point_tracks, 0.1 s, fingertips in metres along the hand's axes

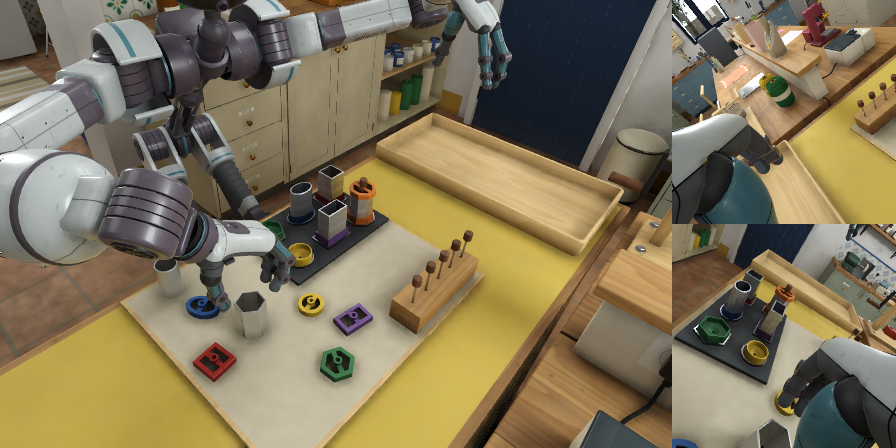R -141 102 710, -4 77 64, 76 -39 51, 62, tips 22 17 153, 30 98 155, 5 99 155. L 275 -334 966, -4 76 64, -62 -52 58, 119, tips 21 14 152, 30 -130 154, 6 -130 154. Camera 651, 4 -76 -64
0: (238.6, 230.0, 0.633)
1: (223.5, 299.4, 0.689)
2: (268.0, 275.4, 0.730)
3 thumb: (0.022, 0.017, 0.153)
4 index: (0.030, 0.098, 0.155)
5 middle: (0.005, 0.099, 0.155)
10: (476.0, 8.8, 0.889)
11: (438.1, 58.4, 1.007)
12: (488.9, 79.2, 0.926)
13 thumb: (0.021, 0.014, 0.152)
14 index: (0.030, -0.130, 0.154)
15 middle: (0.006, -0.130, 0.154)

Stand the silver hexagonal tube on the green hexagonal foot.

0: (239.4, 232.5, 0.636)
1: (226.2, 300.4, 0.694)
2: (266.8, 278.5, 0.732)
3 thumb: (0.022, 0.022, 0.153)
4 index: (0.030, 0.095, 0.155)
5 middle: (0.006, 0.095, 0.155)
10: (476.1, 8.9, 0.889)
11: (438.1, 58.5, 1.007)
12: (488.9, 79.3, 0.926)
